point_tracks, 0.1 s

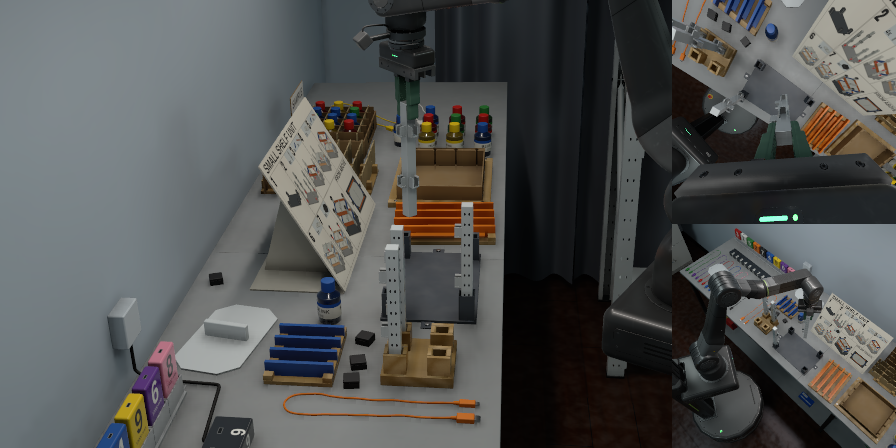R 130 -206 1800, 5 91 42, -52 -34 79, 20. Base. Camera 936, -5 -91 -42
0: (405.3, 44.8, 1.750)
1: (413.0, 112.3, 1.785)
2: (400.5, 107.0, 1.816)
base: (0.000, 0.000, 0.000)

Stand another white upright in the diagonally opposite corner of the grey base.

0: (401.7, 42.7, 1.795)
1: (407.5, 106.9, 1.839)
2: (399.2, 105.0, 1.851)
